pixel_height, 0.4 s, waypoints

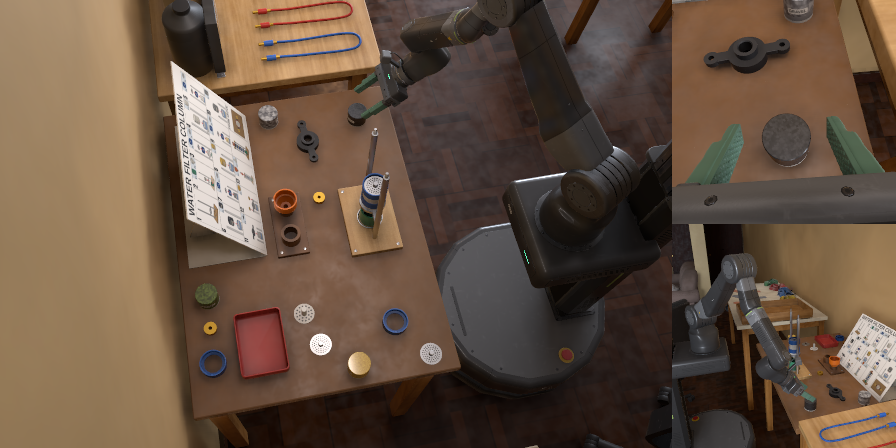R 114 1419 1035, -72 68 -15, -20 0 98, 74. Base. Camera 1499, 3 90 43, 100 -3 0

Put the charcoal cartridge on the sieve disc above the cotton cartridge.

R357113026501501499500 B500500500
